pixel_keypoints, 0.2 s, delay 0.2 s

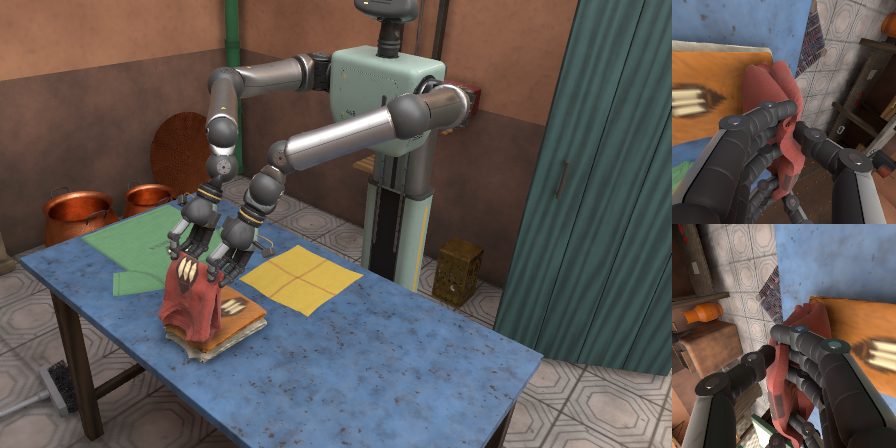R -371 74 1289, -42 91 0, 48 23 85, 5, tips 0 -16 145, 23 -3 144, 0 6 148, -23 1 146. L -271 119 1229, -50 85 13, -44 -12 -89, 5, tips 0 15 144, 23 3 145, 0 -7 148, -23 0 146. Base. Camera 1716, 6 -87 -48

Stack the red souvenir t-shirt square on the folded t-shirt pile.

R369483511349550517353551512t500511495i500500500m500489495r500497498 L409517511384582518389582512t500490496i500502499m500510496r500504498 B500500500
